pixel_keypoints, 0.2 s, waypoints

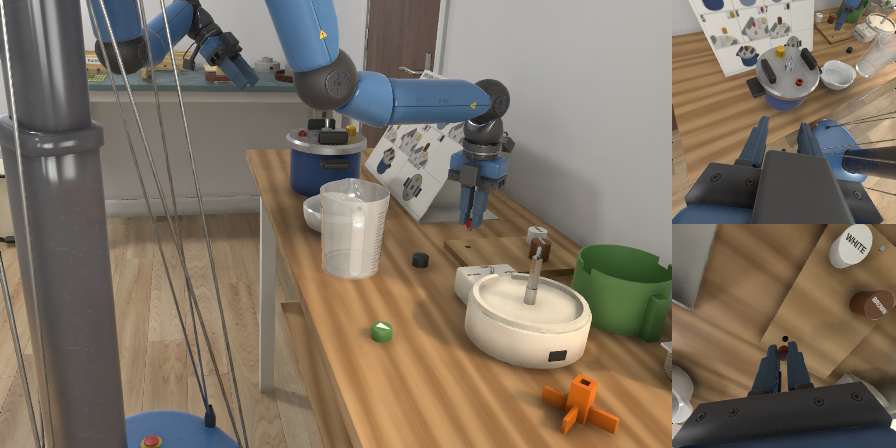R 255 -10 1176, -5 92 38, 82 25 -51, 14. L -214 -345 1500, 65 76 0, -38 33 -86, 42. Base. Camera 488, 5 -93 -37

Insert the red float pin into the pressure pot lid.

R635366499622456495631460502 L379230500 B500500500
